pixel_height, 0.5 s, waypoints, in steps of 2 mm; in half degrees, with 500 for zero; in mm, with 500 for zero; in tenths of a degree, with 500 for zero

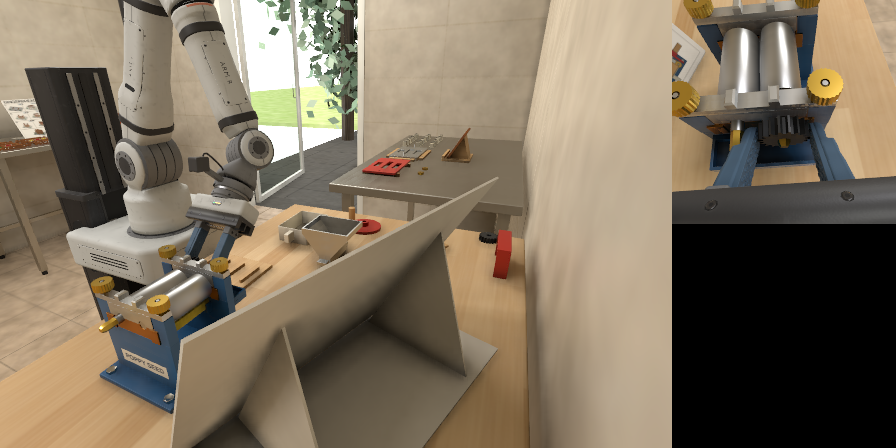R -229 289 503, -30 71 -64, -90 0 43, 45. Base. Camera 1245, -1 39 92, 100 2 0

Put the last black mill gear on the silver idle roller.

R208259479 B500500500
